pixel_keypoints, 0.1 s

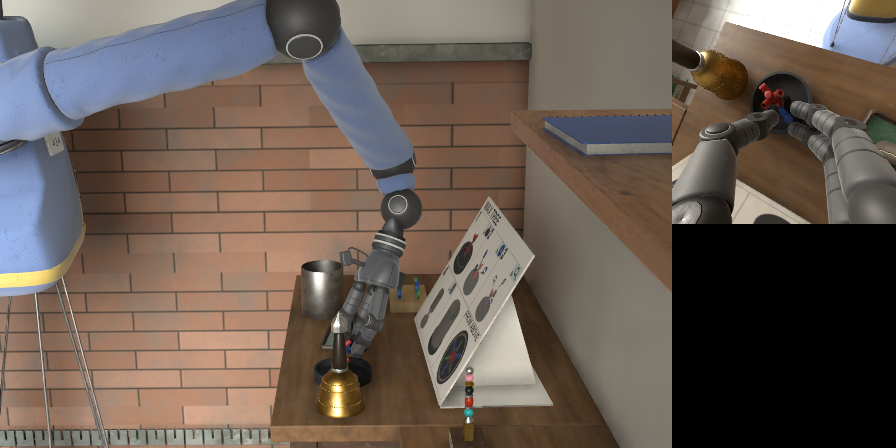R 35 219 1797, -33 94 -11, -33 0 94, 14, tips 0 -19 176, 15 17 178, -15 17 178. Base. Camera 721, -1 -97 -25

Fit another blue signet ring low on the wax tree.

R541581503523675501516671504t500500501i500500500m500500500 B500500500
